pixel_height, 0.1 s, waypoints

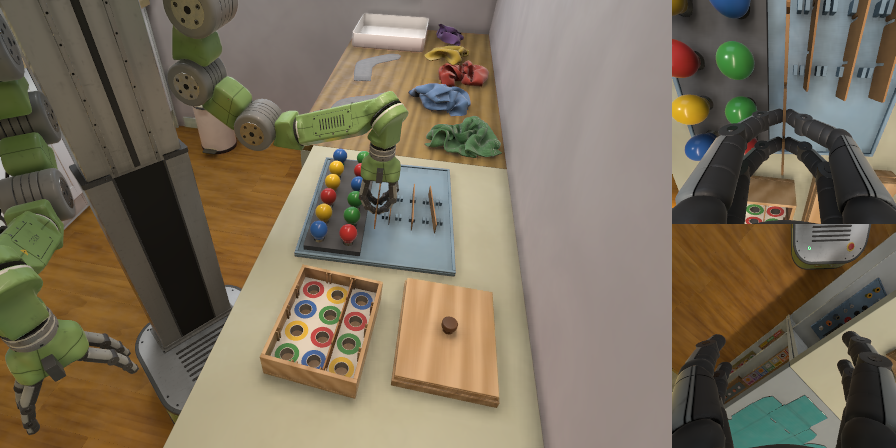R -402 636 313, 0 100 0, 77 0 64, 126, tips 18 -74 147, 18 74 147, -18 74 147, -18 -74 147. L 107 676 813, 0 100 0, 99 0 -15, 0, tips 19 6 145, 18 -6 146, -18 -6 145, -18 6 146. Base. Camera 784, 0 67 74, 100 0 0

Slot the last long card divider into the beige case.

R080385148500500500500 L376201121t500469479i500543465m500541466r500458466 B501500500
